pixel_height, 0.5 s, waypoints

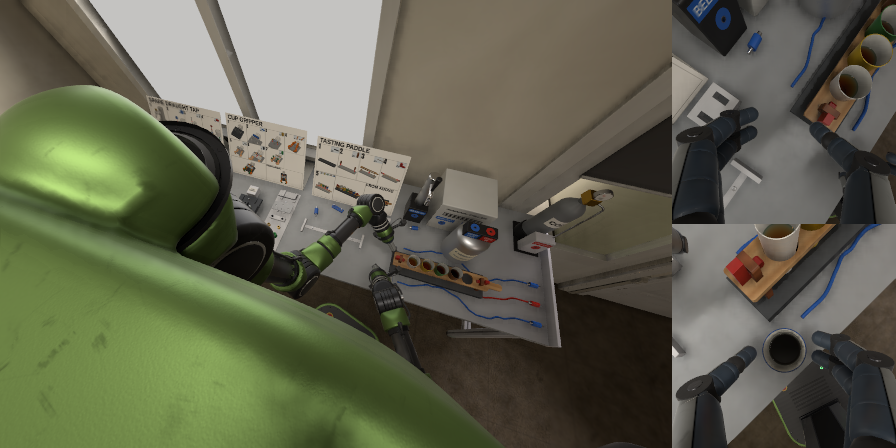R 203 913 209, 38 89 24, 54 0 -84, 60, tips 0 -39 146, 12 38 146, -12 38 146. L 230 864 360, 43 90 10, 22 0 -97, 57, tips 0 37 145, 12 -36 146, -12 -37 147. Base. Camera 990, 0 89 45, 100 0 0

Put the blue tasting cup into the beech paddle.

R384279061500500500483t500509500i500491500m500491500 L391239126500500500501t500500500i500500500m500499500 B500500500
